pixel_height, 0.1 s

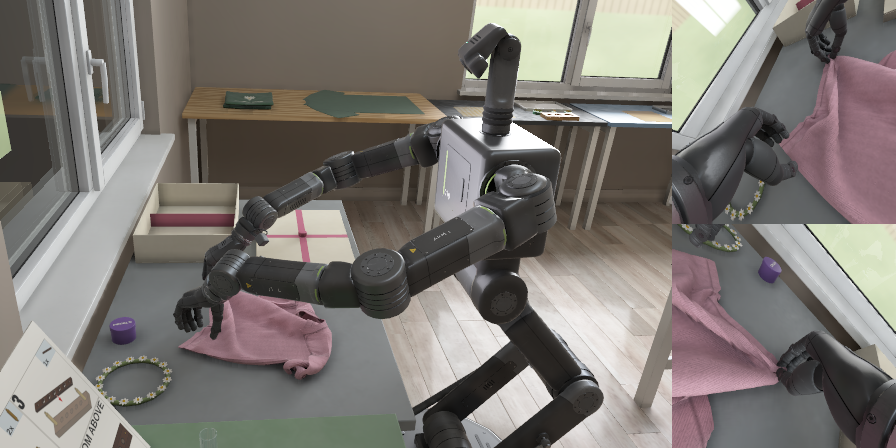R -263 790 1322, -3 100 -1, -94 -3 -35, 0, tips 17 48 121, 20 60 126, 4 55 124, -12 52 122, -27 54 109. L -249 748 1069, -3 100 2, 77 4 -64, 38, tips 15 -20 124, 21 -73 125, 4 -74 125, -13 -74 122, -28 -76 110. Base. Camera 812, 2 41 91, 100 -5 0

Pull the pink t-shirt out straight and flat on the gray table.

R220285022500500500501t502518491i500482493m501494497r499500500l500501500 L203329059500496500501t500500500i500501500m500500500r500500500l500501500 B500500500
